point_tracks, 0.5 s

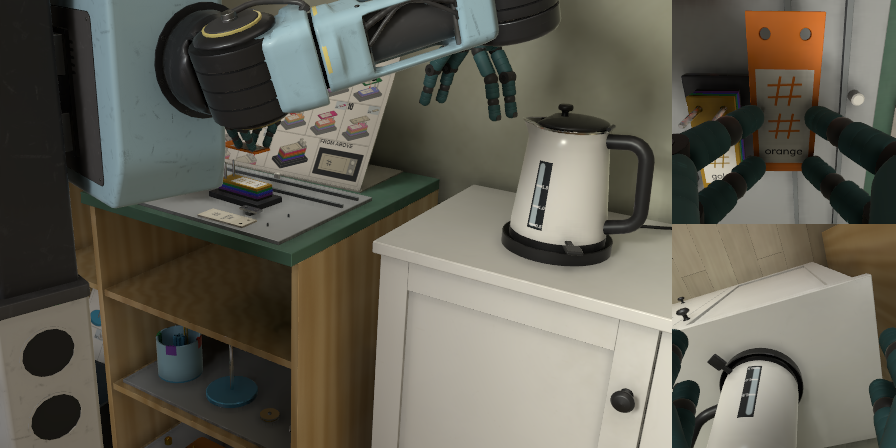R 192 -178 1079, -3 94 34, -65 -28 71, 112, tips 19 -66 131, 19 66 131, -19 66 131, -19 -66 131. L -166 -164 1467, -2 94 35, 61 -26 75, 23, tips 19 20 130, 19 -20 130, -19 -20 130, -19 20 130. Base. Camera 463, 2 -94 -35
0: (473.5, 16.8, 1.038)
1: (502.4, 109.2, 1.033)
2: (432.7, 94.7, 1.126)
3: (0.019, -0.066, 0.131)
4: (0.019, 0.066, 0.131)
5: (-0.019, 0.066, 0.131)
6: (-0.019, -0.066, 0.131)
10: (250.5, 80.1, 1.425)
11: (259.1, 138.7, 1.483)
12: (243.9, 142.6, 1.450)
13: (0.019, 0.020, 0.130)
14: (0.019, -0.020, 0.130)
15: (-0.019, -0.020, 0.130)
16: (-0.019, 0.020, 0.130)
base: (0.000, 0.000, 0.000)

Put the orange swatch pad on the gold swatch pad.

0: (473.4, 16.8, 1.038)
1: (502.3, 109.2, 1.033)
2: (432.6, 94.6, 1.126)
10: (250.8, 83.2, 1.393)
11: (257.0, 143.7, 1.445)
12: (246.7, 146.4, 1.423)
13: (0.019, 0.014, 0.128)
14: (0.019, -0.011, 0.127)
15: (-0.019, -0.011, 0.127)
16: (-0.019, 0.010, 0.126)
